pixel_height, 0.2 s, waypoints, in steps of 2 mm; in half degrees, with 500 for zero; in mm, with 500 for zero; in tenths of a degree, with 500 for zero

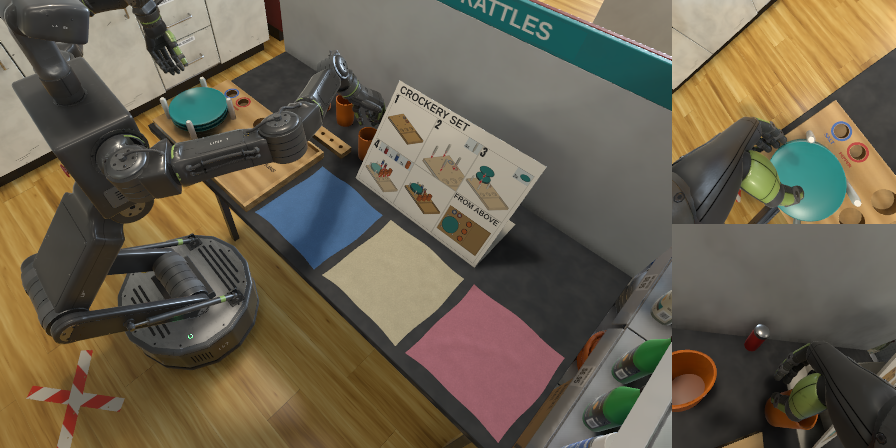R 92 859 969, 0 100 0, 99 0 15, 17, tips 15 30 124, 24 61 126, 6 64 125, -10 40 66, -22 39 59. L -471 785 1135, 50 76 -41, 50 -64 -58, 67, tips 15 -6 125, 21 -88 125, 4 -88 125, -12 -88 122, -27 -90 109. Base. Camera 1753, 0 82 57, 100 0 0

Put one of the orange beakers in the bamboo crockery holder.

R366116454500507500507t500497500i499506500m500503500r500500501l500500500 L181064484t500501500i500500500r500500500l499500500 B500500500
